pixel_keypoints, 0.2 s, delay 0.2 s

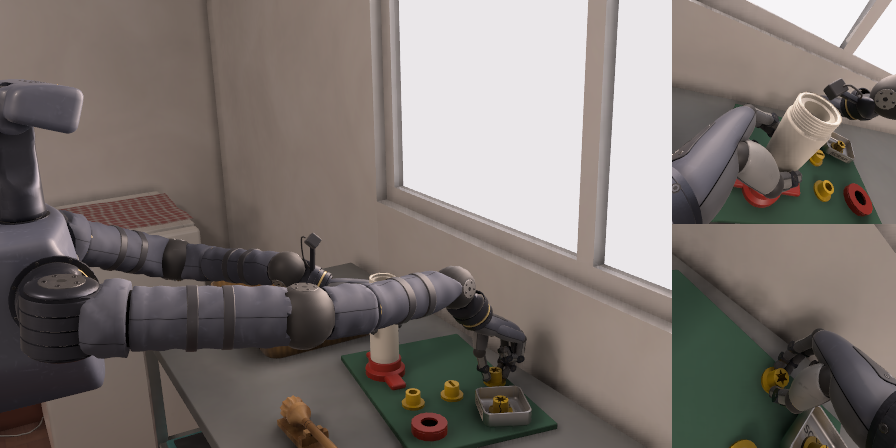R 294 270 1419, 6 95 29, 88 -19 44, 22, tips 15 26 125, 24 63 126, 6 62 126, -10 41 65, -21 39 59. L 94 186 1454, 52 66 -54, -82 21 -54, 44, tips 15 -15 124, 24 -72 125, 6 -75 125, -10 -43 56, -22 -42 51. Base. Camera 725, -5 -95 -29

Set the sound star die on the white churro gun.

R655591491649685494659679489t501514497i499493498m500498498r500500497l500500497 L516582501539654504560643499t504454483i497521493m499522493r500500500l500500500 B500500500
